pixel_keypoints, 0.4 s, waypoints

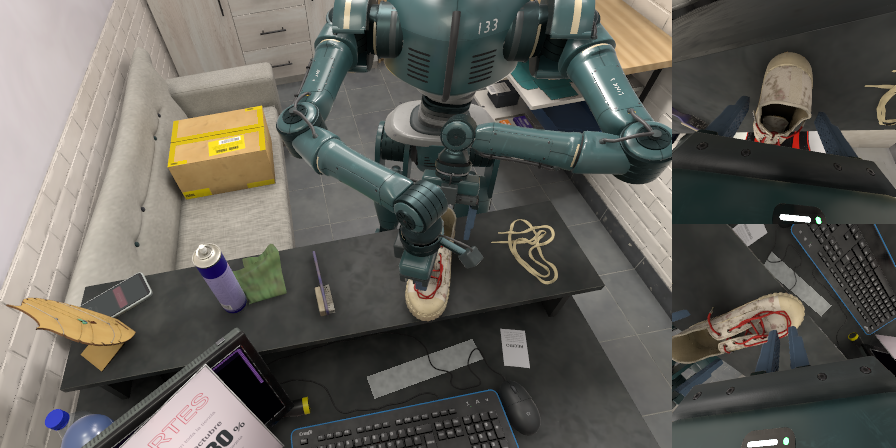R 161 102 773, 18 61 77, -37 77 -53, 14. L 226 11 890, -4 89 46, 95 17 -25, 92. Base. Camera 785, -9 -61 -79

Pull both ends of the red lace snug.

R551465589581516549577537549 L635407431636489464606484438
